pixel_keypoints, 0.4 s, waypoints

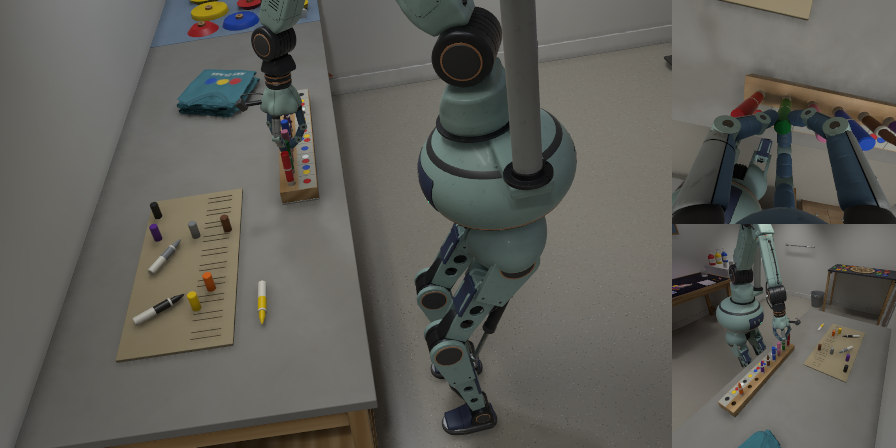R -120 -191 1530, 5 82 57, 26 -57 78, 13, tips 0 -15 145, 12 7 145, -12 7 146. Base. Camera 1720, -13 -76 -64

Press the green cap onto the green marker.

R444313503447389501452376505t500523486i472483478m530482475 B500500500
